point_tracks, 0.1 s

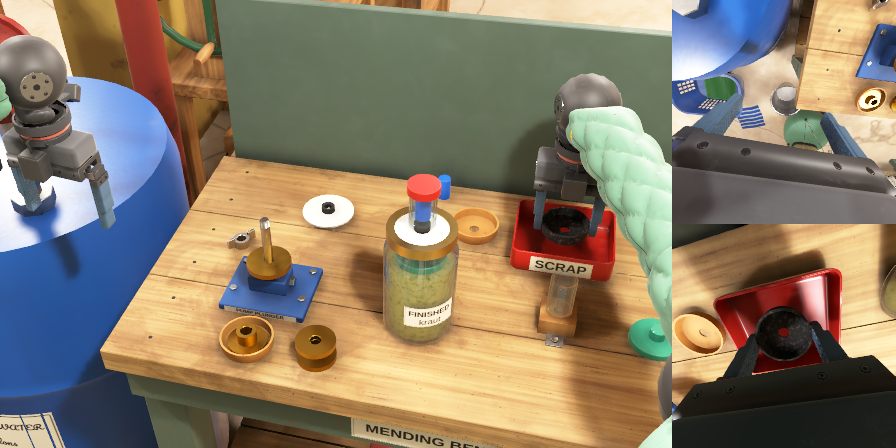R 351 -1 1264, 3 77 63, 97 14 -22, 70. L -362 -20 1123, 3 77 63, 93 21 -30, 110. Camera 1687, -3 -77 -64
0: (576.8, 157.9, 1.188)
1: (534.6, 218.4, 1.274)
2: (595.3, 226.6, 1.255)
10: (46.0, 133.6, 1.046)
11: (109.1, 217.8, 1.103)
12: (29.0, 198.5, 1.142)

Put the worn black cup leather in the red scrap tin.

0: (573.6, 172.9, 1.204)
1: (532.8, 231.6, 1.290)
2: (590.9, 239.8, 1.271)
10: (45.7, 133.6, 1.046)
11: (108.8, 217.8, 1.103)
12: (28.7, 198.4, 1.142)
